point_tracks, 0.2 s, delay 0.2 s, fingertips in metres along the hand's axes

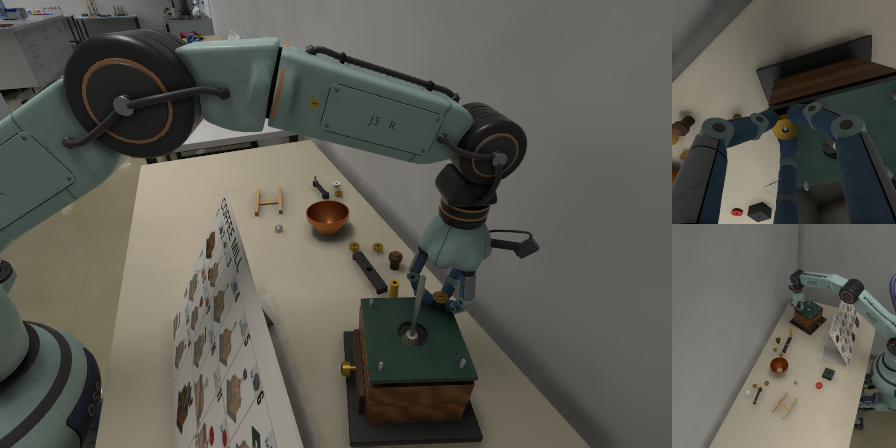R 165 113 533, 1 82 58, -70 42 -58, 18, tips 0 -15 146, 17 3 145, -14 13 146. Base. Camera 1303, -1 -82 -57
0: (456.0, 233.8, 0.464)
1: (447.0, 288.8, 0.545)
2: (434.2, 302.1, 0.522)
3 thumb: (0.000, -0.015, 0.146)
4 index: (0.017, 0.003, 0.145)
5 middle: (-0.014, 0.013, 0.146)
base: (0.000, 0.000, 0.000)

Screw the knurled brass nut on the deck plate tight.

0: (454.6, 234.1, 0.463)
1: (436.3, 284.8, 0.551)
2: (443.7, 307.9, 0.512)
3 thumb: (0.000, -0.021, 0.146)
4 index: (0.021, 0.004, 0.145)
5 middle: (-0.017, 0.016, 0.146)
